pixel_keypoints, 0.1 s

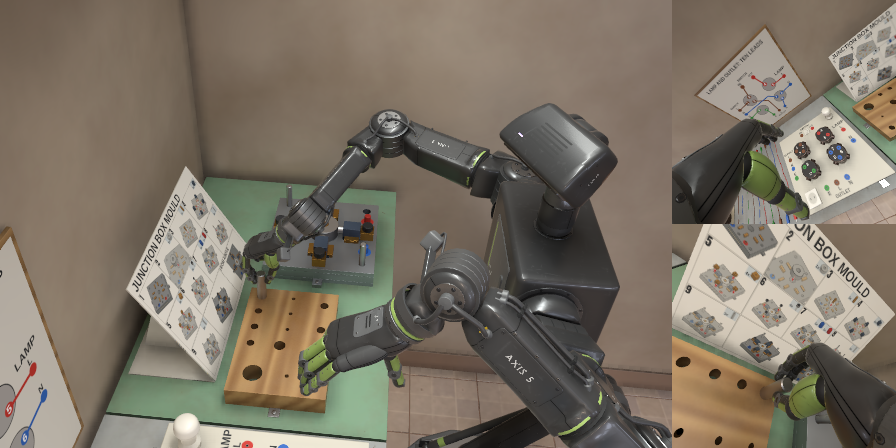R -172 124 1522, -3 77 64, -97 -19 18, 14, tips 15 33 124, 25 61 125, 6 61 125, -10 41 57, -21 41 52. L 24 200 867, -3 77 64, 100 8 -5, 96, tips 15 12 123, 21 -106 124, 4 -106 125, -13 -107 122, -28 -104 102. Base. Camera 1173, 3 -77 -63

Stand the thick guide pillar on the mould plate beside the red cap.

R423508490429569491420566490t502517494i498491497m500490496r499500500l500500500 L521631500561730500473718500 B500500500
